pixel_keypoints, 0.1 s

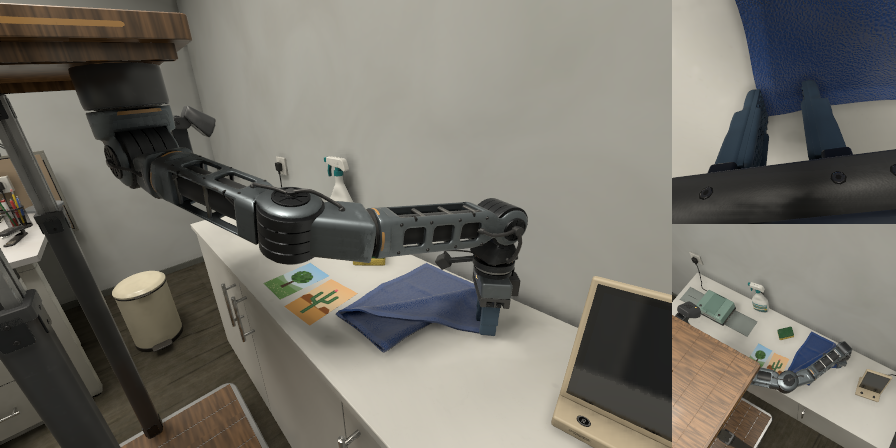R 305 200 628, 9 92 39, 24 -40 88, 30. Camera 471, -9 -92 -39

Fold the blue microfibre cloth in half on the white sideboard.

R653571507649655514645636500
